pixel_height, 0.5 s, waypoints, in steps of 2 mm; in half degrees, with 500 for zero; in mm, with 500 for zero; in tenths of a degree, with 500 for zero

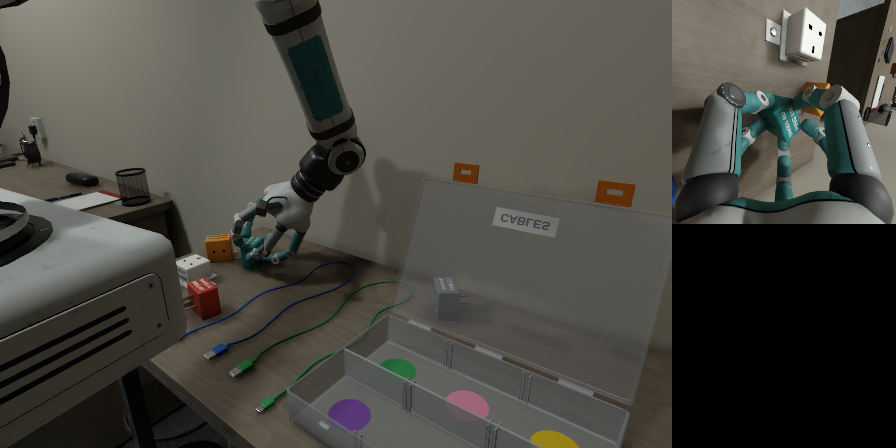R -168 318 756, -68 72 13, -5 -21 98, 47, tips 0 -32 145, 29 -9 145, 18 25 145, -18 25 146, -29 -10 145. Base. Camera 1120, -1 35 94, 100 4 0

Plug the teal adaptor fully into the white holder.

R253231418492482438486t500505498i495500498m496497498r504495498l505501498 B501499500
